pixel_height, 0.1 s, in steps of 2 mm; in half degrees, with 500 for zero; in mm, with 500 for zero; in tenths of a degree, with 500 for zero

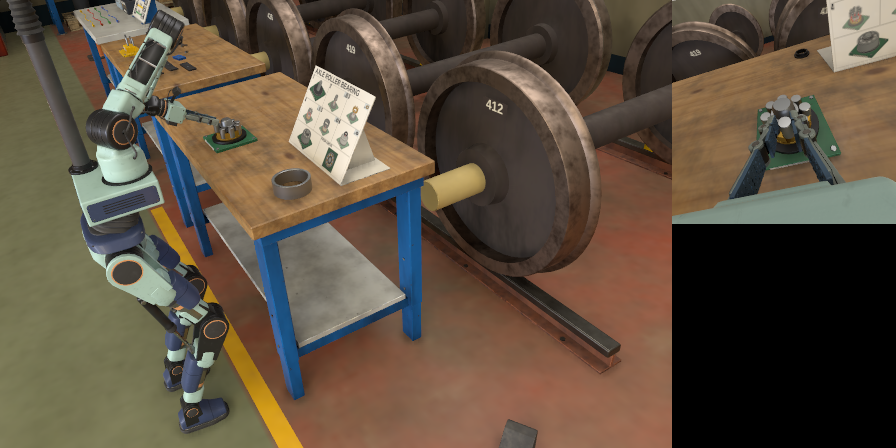R -553 781 1983, 75 50 43, 49 0 -87, 23. Base. Camera 1730, -5 55 84, 100 9 0

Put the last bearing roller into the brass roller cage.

R211121471500500500477 B500500500
